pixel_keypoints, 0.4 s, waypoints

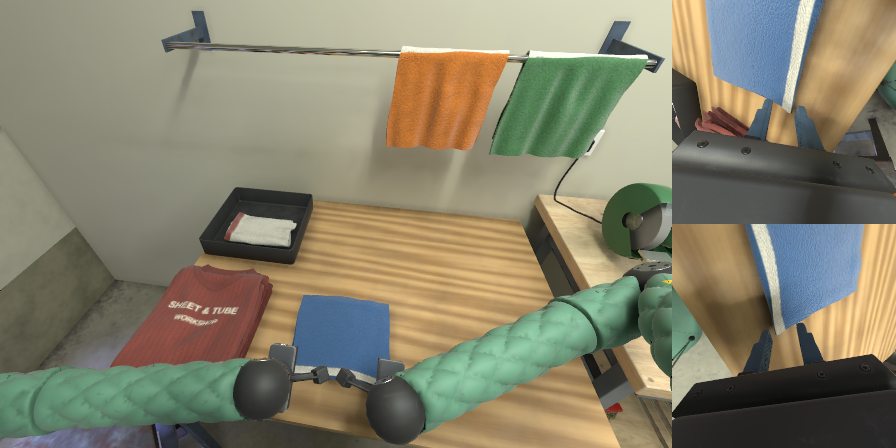R 104 342 657, 8 31 95, 13 -94 30, 35. L -100 320 680, 8 31 95, -13 95 -29, 32. Base. Head 0 41. Camera 1532, 0 -75 -66

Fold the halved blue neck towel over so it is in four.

R548719499539745479549701493 L452659558457690532469653543 B500500500 E501500
